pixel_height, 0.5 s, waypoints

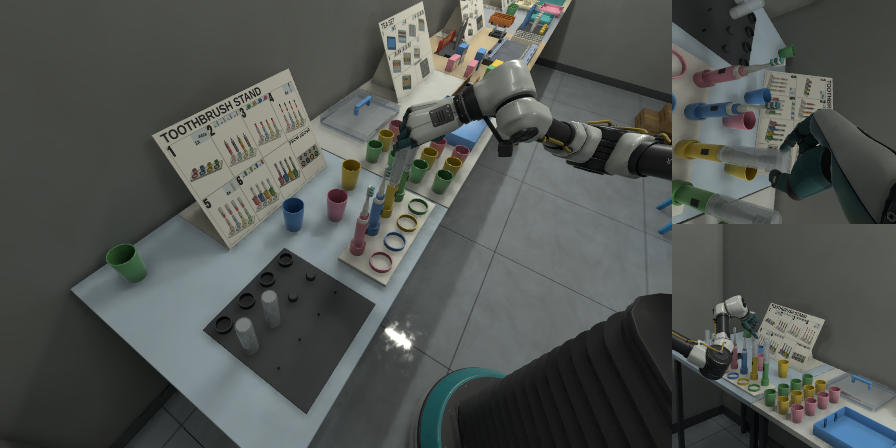R 188 406 589, -24 82 52, -91 -1 -41, 14, tips 15 27 124, 15 67 125, 6 45 63, -10 42 56, -22 42 51. Base. Camera 643, 6 76 65, 100 -8 0

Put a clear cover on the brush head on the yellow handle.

R403150226500500499487t501511498i501490498r501499501l501499500
